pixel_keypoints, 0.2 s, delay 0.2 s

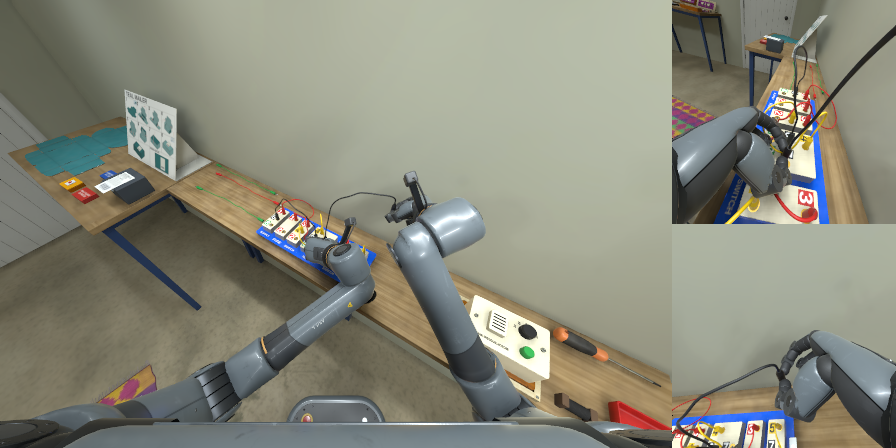R 140 -27 553, -55 12 83, 75 -37 55, 0, tips 17 36 107, 25 57 109, 6 45 64, -14 43 57. L -34 57 695, 21 -4 98, 98 2 -20, 0, tips 15 -36 108, 25 -56 109, 6 -46 63, -14 -43 56. Base. Head 0 48. Camera 622, 0 -67 -74

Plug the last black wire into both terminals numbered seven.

R600468500t503511495i499487492m500500500r500499500 L476535504492527502484527505t504486493i499513492m500500500r500501500 B500500500
